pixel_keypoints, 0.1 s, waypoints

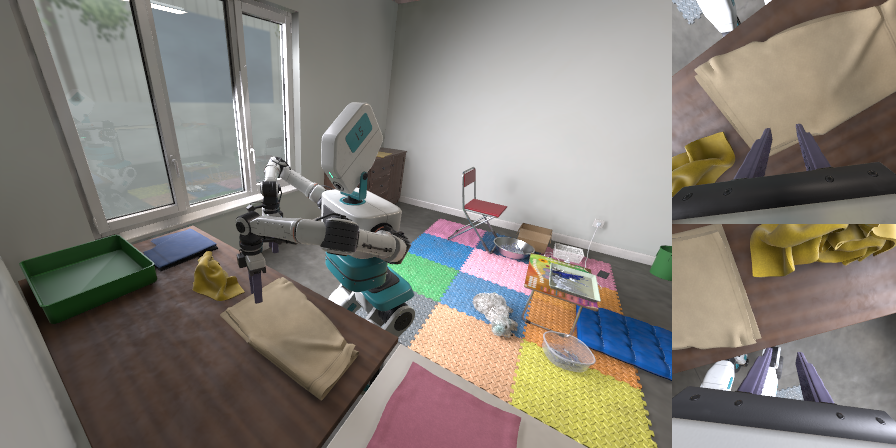R -268 100 1202, -3 91 41, -47 -38 80, 45. L -264 233 929, -4 91 41, 47 38 -79, 45. Base. Camera 1478, 3 -91 -41

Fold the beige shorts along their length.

R436497497438540495437529498 L416557503424611506415596499 B500500500
